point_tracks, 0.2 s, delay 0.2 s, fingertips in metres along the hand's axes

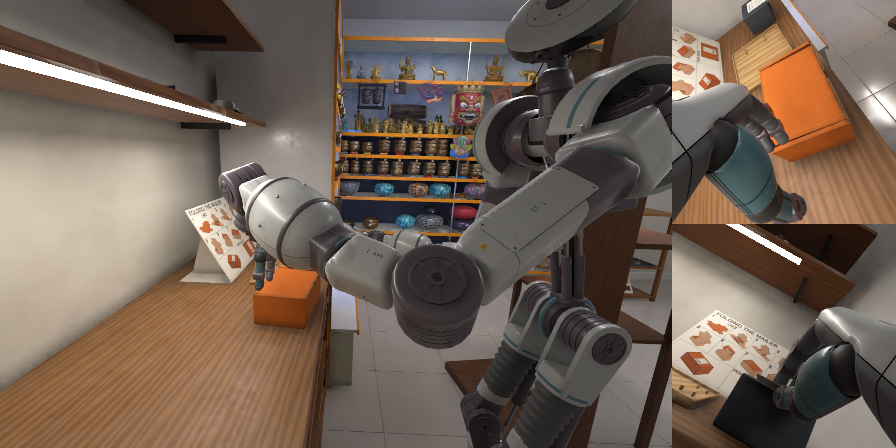R -47 78 1464, -90 44 -3, -42 -87 -26, 0, tips 22 52 152, 29 70 154, 6 70 154. L -183 135 804, -3 100 5, 4 5 -100, 69, tips 21 -13 153, 30 -102 155, 6 -103 155. Base. Camera 1316, 3 -98 -22
0: (348.1, 228.6, 1.468)
1: (325.6, 242.0, 1.467)
2: (323.7, 238.2, 1.462)
3 thumb: (0.022, 0.052, 0.152)
4 index: (0.029, 0.070, 0.154)
5 middle: (0.006, 0.070, 0.154)
10: (263.1, 229.2, 0.798)
11: (258.7, 280.9, 0.759)
12: (265.2, 273.2, 0.848)
13 thumb: (0.021, -0.013, 0.153)
14 index: (0.030, -0.102, 0.155)
15 middle: (0.006, -0.103, 0.155)
base: (0.000, 0.000, 0.000)

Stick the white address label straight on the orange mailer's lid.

0: (349.7, 221.2, 1.461)
1: (327.1, 234.8, 1.459)
2: (325.2, 230.9, 1.454)
3 thumb: (0.023, 0.065, 0.147)
4 index: (0.029, 0.061, 0.150)
5 middle: (0.006, 0.063, 0.152)
10: (263.1, 229.1, 0.798)
11: (258.7, 280.7, 0.760)
12: (265.2, 273.0, 0.848)
13 thumb: (0.021, -0.013, 0.154)
